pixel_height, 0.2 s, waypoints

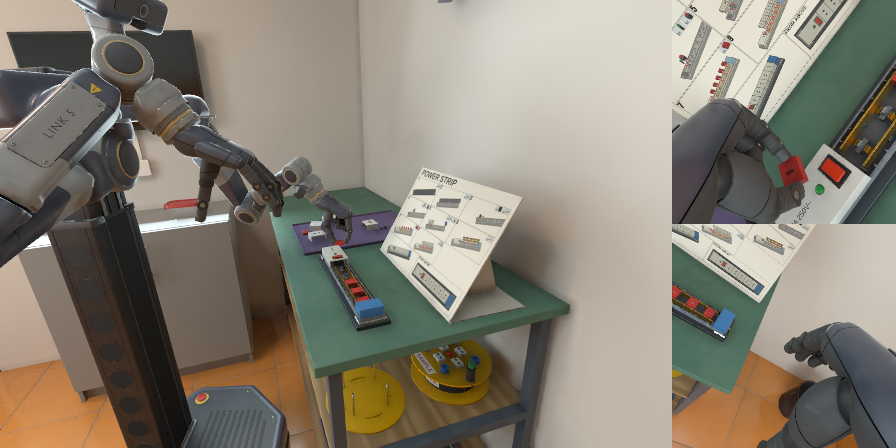R -165 141 503, 0 100 0, 98 0 18, 96, tips 15 -12 123, 21 106 124, 4 106 125, -13 107 122, -28 104 102. L -12 364 914, 0 100 1, -99 0 14, 11, tips 15 -29 124, 15 -65 125, 7 -45 62, -10 -42 56, -22 -42 51. Base. Camera 454, -2 33 95, 100 6 0

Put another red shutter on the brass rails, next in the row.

R238210313t500500500 L341246084500481499489t501487497i502513497m500500500r500501500l500500500 B500500500
